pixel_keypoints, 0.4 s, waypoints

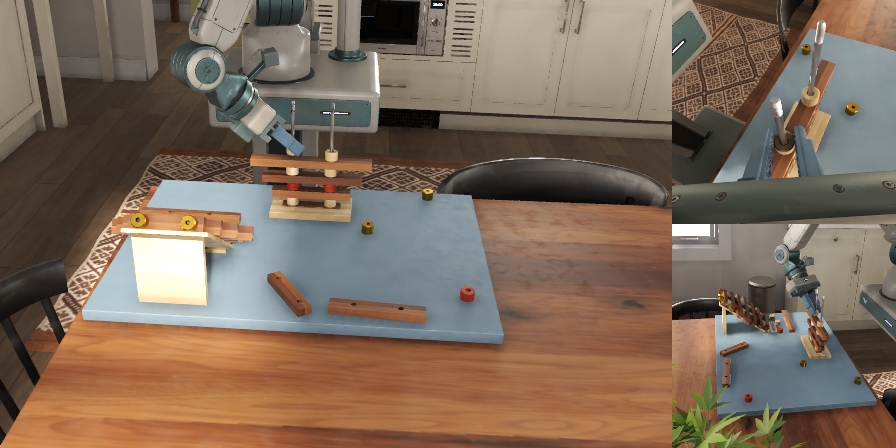R -75 -138 1275, 61 47 63, 46 44 -77, 20. Camera 1402, 3 -88 -48

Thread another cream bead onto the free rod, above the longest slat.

R408328504453385498458390510
